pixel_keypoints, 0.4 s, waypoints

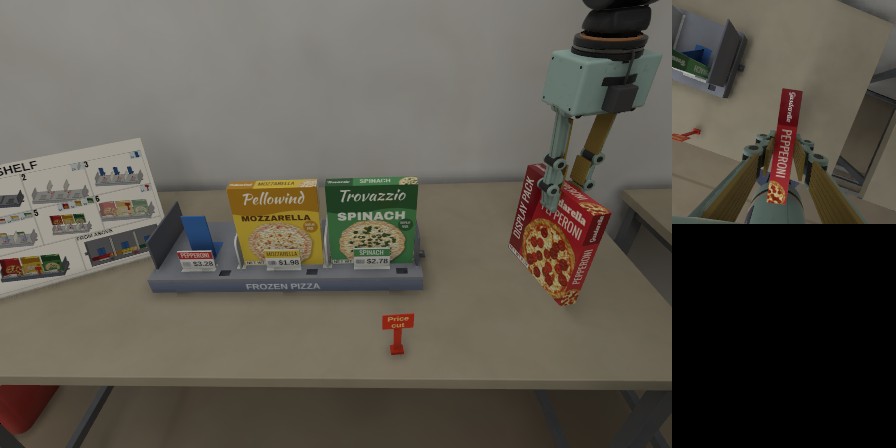R 407 -53 704, 7 82 57, 98 -15 10, 31. Base. Camera 625, -6 -82 -57

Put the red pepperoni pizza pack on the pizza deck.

R721296416691409422715402428 B500500500
